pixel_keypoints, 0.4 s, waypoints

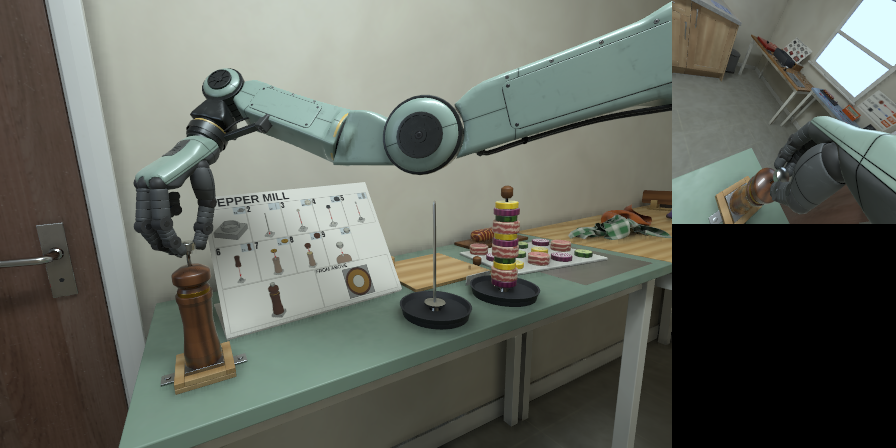R -229 27 500, 6 98 19, -59 18 -79, 18, tips 20 37 149, 30 74 150, 8 74 150, -14 50 74. Base. Camera 325, -6 -98 -19

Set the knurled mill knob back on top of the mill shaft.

R335392504354508492340513516t500506499i500498500m500497499r500500498
